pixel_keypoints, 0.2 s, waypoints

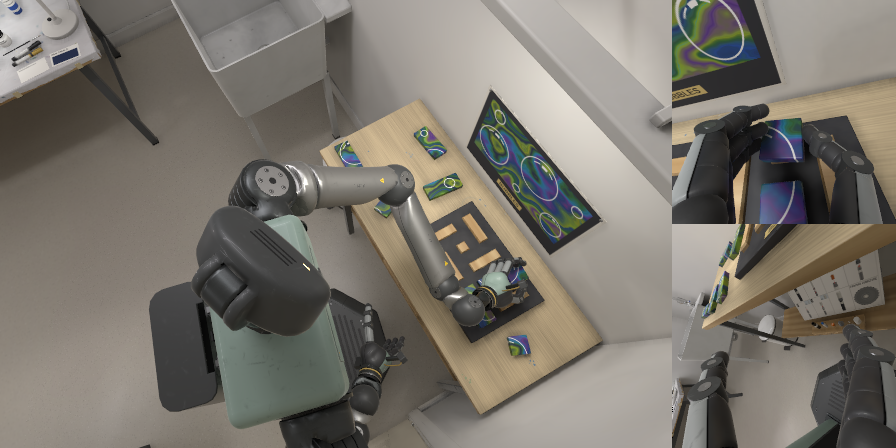R 132 294 1187, 28 -60 75, 55 74 38, 126, tips 0 -75 145, 23 74 147, 0 74 147, -23 74 147. L 497 138 1128, 77 -29 57, 39 92 -5, 38, tips 0 30 145, 23 -25 146, 0 -26 146, -23 -31 147. Base. Camera 1221, -9 -33 -94

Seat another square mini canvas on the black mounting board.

R536704500532626500557675500 L655601502680582506672558505t500498500i500500500m500499500r500505499 B499500500
